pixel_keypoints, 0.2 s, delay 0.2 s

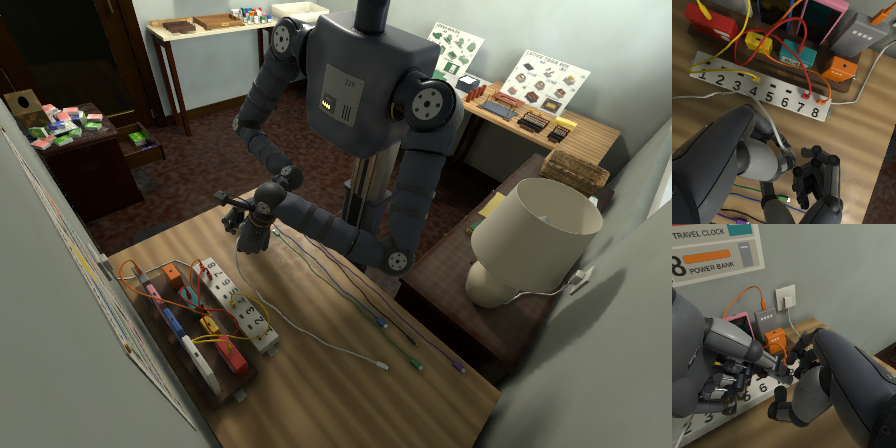R -267 38 898, -20 98 3, -97 -19 -15, 18, tips 17 24 106, 17 70 107, 6 43 73, -10 41 62, -22 40 56. L -261 32 881, -43 -6 90, 17 -99 1, 0, tips 14 -38 125, 16 -56 126, 6 -45 63, -10 -43 56, -22 -42 51. Base. Camera 856, 12 -68 -72

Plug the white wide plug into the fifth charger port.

R413453517412516517398513517t500500500i500500500m500500500r500500503l501498504 L413529477406514482405530481t502487496i502512495m500500500r500501500l501500501 B500500500
